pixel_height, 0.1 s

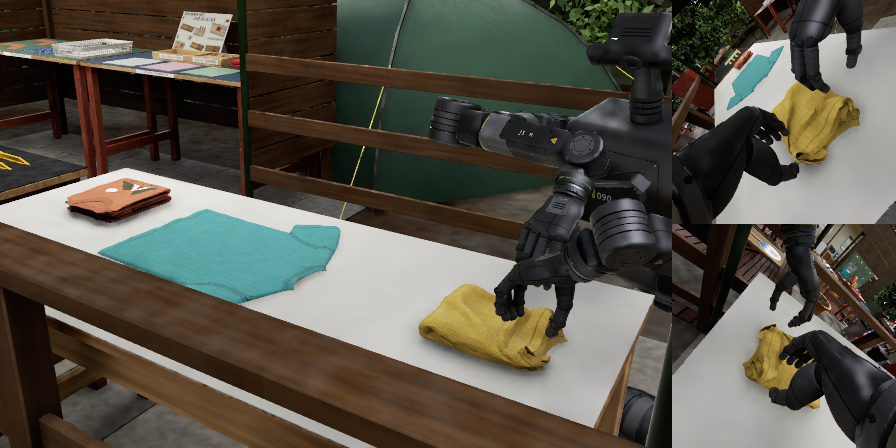R 373 503 1049, -6 100 -7, -65 -10 -75, 47, tips 15 16 124, 21 77 126, 4 78 126, -13 78 122, -28 80 109. L 306 509 912, -6 100 7, 61 9 -78, 46, tips 15 -16 124, 21 -78 125, 4 -78 125, -13 -78 122, -27 -80 109. Base. Camera 600, 0 36 93, 100 -1 0

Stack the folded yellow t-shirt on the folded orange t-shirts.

R551279092500517501501t500500500i500500500m500501500r500500500l500501500 L531320087501506501501t500500500i500500500m500500500r500500500l500500500 B500500500
